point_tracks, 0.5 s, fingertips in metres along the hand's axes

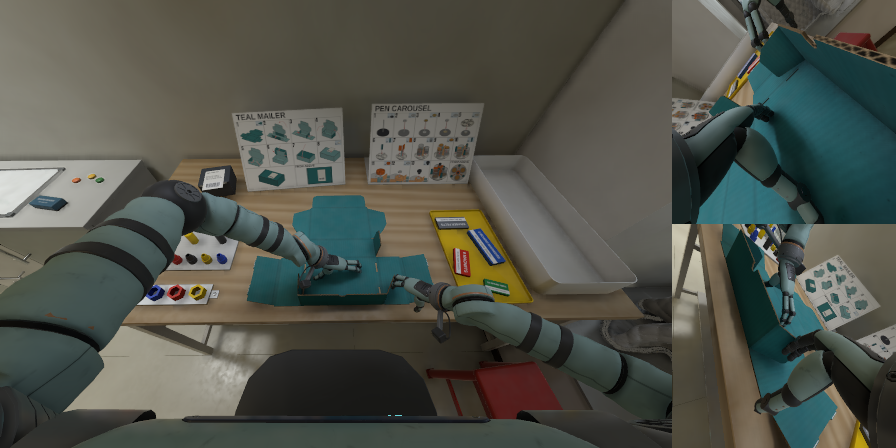R 194 205 628, -6 57 82, -63 -66 41, 70, tips 13 -2 105, 17 81 105, 3 80 105. L 6 166 721, 2 61 79, -98 16 -10, 81, tips 13 32 88, 17 -110 90, 3 -111 91. Base. Head 0 49. Camera 665, 0 -62 -78
0: (420.1, 281.0, 0.529)
1: (416.7, 309.2, 0.610)
2: (392.5, 283.8, 0.646)
3 thumb: (0.013, -0.002, 0.105)
4 index: (0.017, 0.081, 0.105)
5 middle: (0.003, 0.080, 0.105)
10: (336.0, 256.3, 0.626)
11: (321.4, 277.6, 0.716)
12: (352.0, 271.8, 0.726)
13 thumb: (0.013, 0.032, 0.088)
14 index: (0.017, -0.110, 0.090)
15 middle: (0.003, -0.111, 0.091)
base: (0.000, 0.000, 0.000)
head: (0.001, 0.860)

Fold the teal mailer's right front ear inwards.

0: (389.2, 285.4, 0.524)
1: (389.9, 313.3, 0.605)
2: (367.0, 287.3, 0.642)
3 thumb: (0.013, -0.002, 0.104)
5 middle: (0.003, 0.081, 0.105)
10: (335.9, 258.4, 0.636)
11: (320.4, 279.5, 0.724)
12: (350.7, 274.2, 0.736)
13 thumb: (0.012, 0.022, 0.096)
15 middle: (0.004, -0.085, 0.100)
